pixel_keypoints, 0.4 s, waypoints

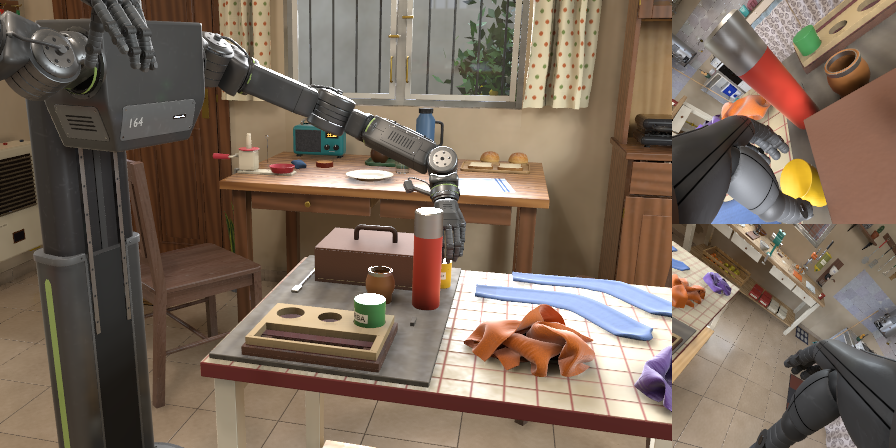R -267 -201 811, 0 96 27, 88 13 -47, 81, tips 13 -10 103, 18 89 104, 3 90 105, -11 90 102, -24 88 86. L 229 64 1437, 0 96 26, -2 -26 96, 55, tips 13 -6 105, 18 -73 106, 4 -73 105, -10 -73 102, -23 -73 92. Base. Camera 1305, 0 -96 -26

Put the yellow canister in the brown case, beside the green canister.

R275119500 L606474503600545505606563501t500500500i500500500m500500500r500500500l500498499 B500500500
